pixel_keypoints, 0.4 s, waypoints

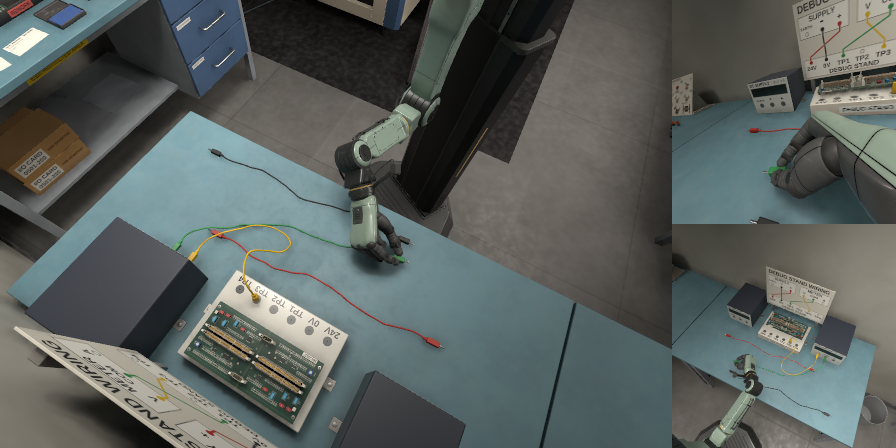R 145 78 838, 64 63 44, -44 77 -45, 0, tips 22 43 149, 22 69 151, 8 52 78, -13 49 71. Base. Camera 816, 4 -44 -90

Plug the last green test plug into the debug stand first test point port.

R529497486560538487557548487t501508498i501491497m500501500r500502499 B500500500
